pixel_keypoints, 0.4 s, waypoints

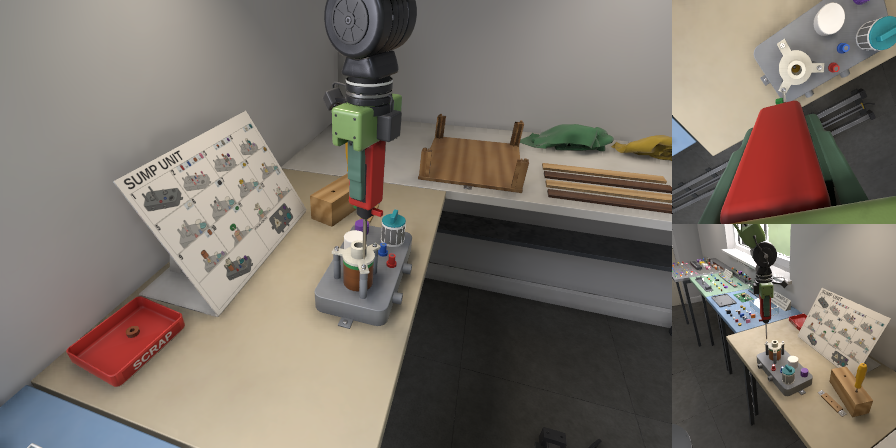R 47 -52 615, 2 85 53, 60 -44 67, 41. Camera 546, -2 -85 -53

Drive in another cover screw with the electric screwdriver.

R531337500520460506537441495
